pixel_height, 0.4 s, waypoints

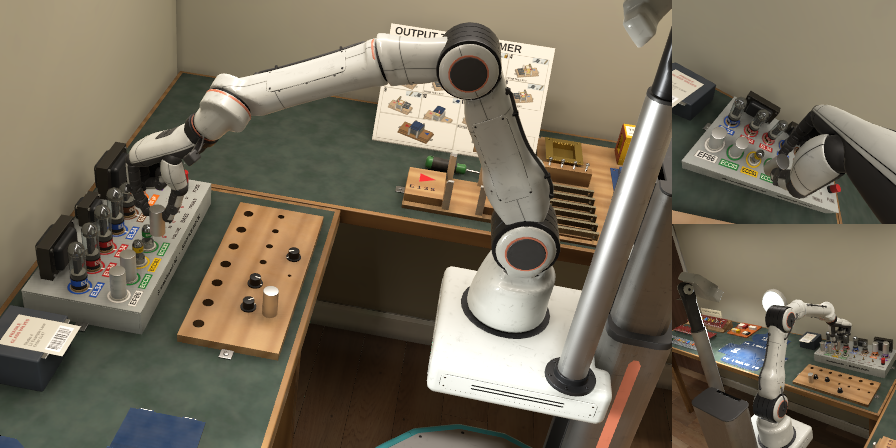R -256 983 1377, -2 100 0, -94 -2 33, 11, tips 21 43 177, 22 87 178, 9 64 89, -15 61 80, -31 59 72. Base. Camera 1152, 5 58 81, 100 -9 0

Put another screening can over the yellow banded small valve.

R136214168500500501489t503523493i504477492m500499500r500500500l501499500 B500500500
